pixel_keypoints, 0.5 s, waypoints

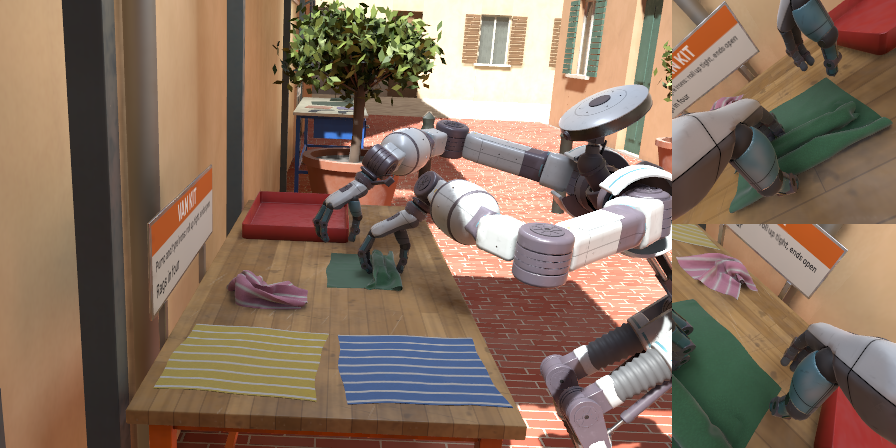R 8 35 2010, -8 96 26, -96 -1 -27, 60, tips 21 18 153, 30 98 154, 6 99 155. L 135 116 1872, -5 97 25, 100 5 1, 64, tips 21 -16 153, 30 -100 155, 6 -100 155. Base. Camera 1459, 4 -97 -26

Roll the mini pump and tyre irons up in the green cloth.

R505458500513517500490517500t500503500i500499500m500498499 L550490497564554498531552497t500501500i500500500m500499500 B500500500
